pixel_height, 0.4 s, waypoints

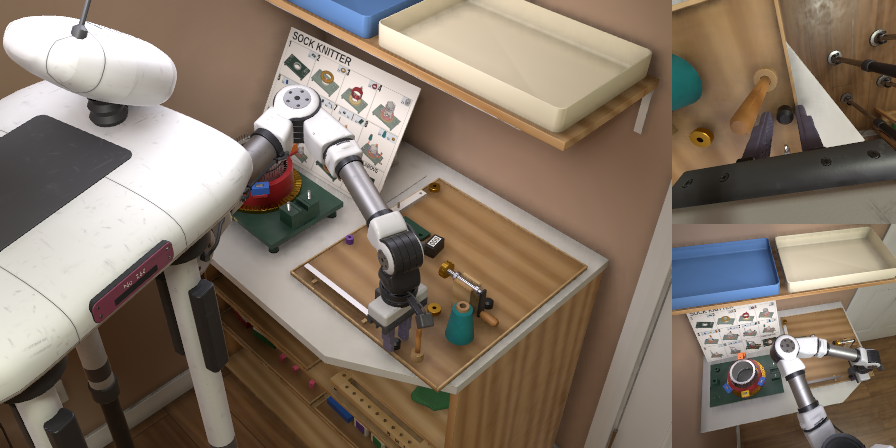R 90 1153 984, 0 100 0, -74 0 -67, 30. Base. Camera 1179, -1 66 75, 100 2 0

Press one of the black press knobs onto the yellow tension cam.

R395338027500500500470
